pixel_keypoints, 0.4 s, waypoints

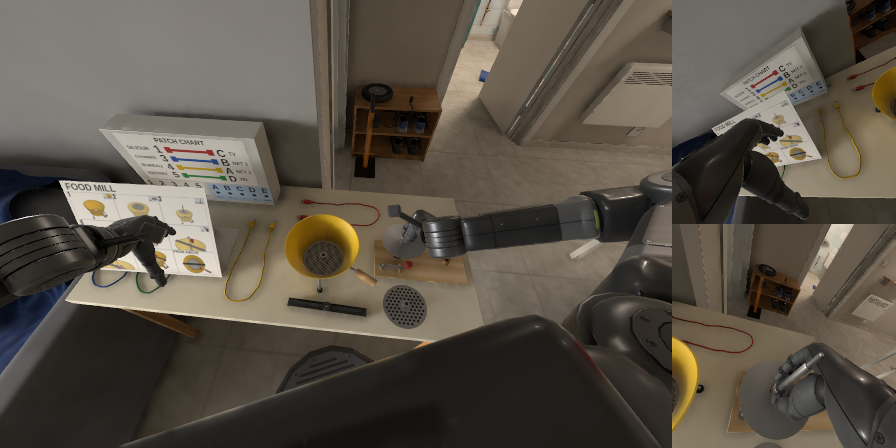R 195 34 674, -21 48 85, 44 -73 52, 15, tips 15 30 124, 24 59 125, 7 61 125, -10 42 58, -22 41 52. L -350 63 496, 0 58 81, 27 78 -56, 96, tips 15 12 123, 21 -106 124, 4 -106 125, -13 -107 122, -28 -104 102. Base. Head -16 54. Camera 1468, 0 -58 -81

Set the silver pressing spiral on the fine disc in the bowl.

R526479484512513501517507486t502509498i499496499m500496498r500500500l500500500 L288492501326583501333510501 B500500500
